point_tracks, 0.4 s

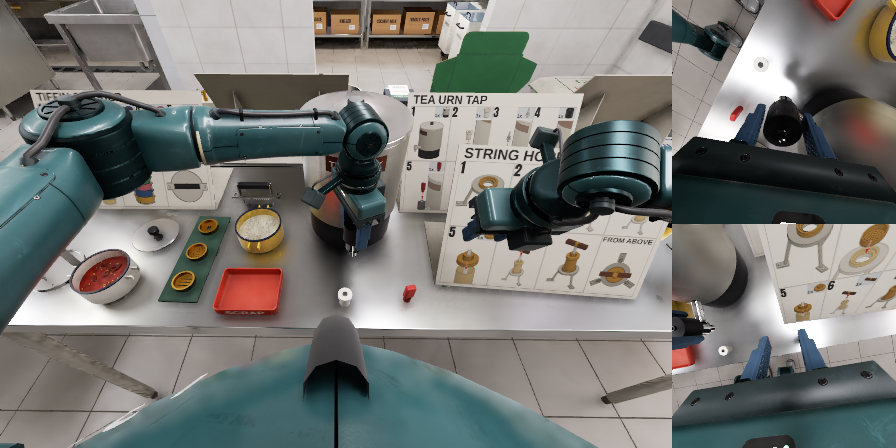R 232 15 442, 0 31 95, 100 1 0, 38. L 35 15 537, 0 67 74, -40 -68 62, 51. Base. Head 0 48. Camera 561, 0 -67 -74
0: (535.4, 204.2, 0.328)
1: (464.9, 232.4, 0.442)
2: (502.3, 232.6, 0.442)
10: (356.5, 181.6, 0.449)
11: (345.4, 218.6, 0.559)
12: (361.7, 244.4, 0.516)
base: (0.000, 0.000, 0.000)
head: (0.000, 0.838)

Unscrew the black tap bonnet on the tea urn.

0: (535.6, 203.9, 0.328)
1: (465.0, 232.2, 0.442)
2: (502.4, 232.4, 0.442)
10: (356.3, 181.3, 0.449)
11: (361.4, 218.8, 0.558)
12: (344.5, 243.5, 0.517)
head: (0.001, 0.837)
